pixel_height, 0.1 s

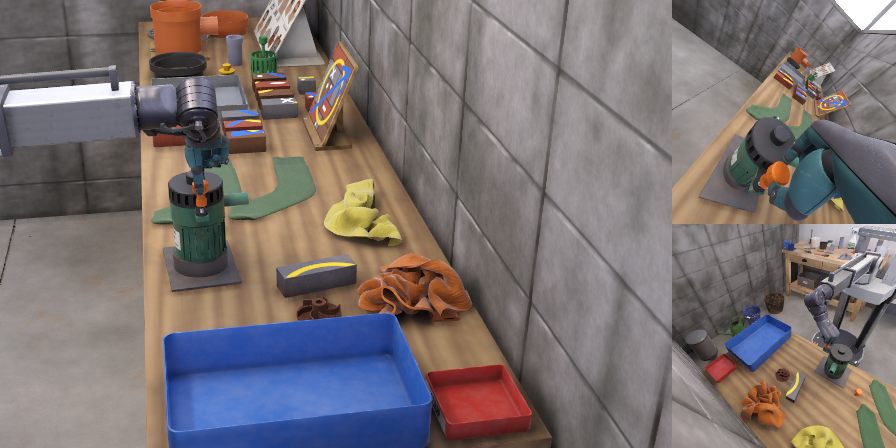R -247 764 1635, -1 100 0, -1 0 100, 7, tips 15 27 121, 15 66 123, 7 33 70, -8 29 64, -17 31 57. Base. Camera 990, 1 46 89, 100 -1 0

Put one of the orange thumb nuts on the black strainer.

R200185221500500500493t502518494i503481495m500499500r500500499l501500501 B500500500
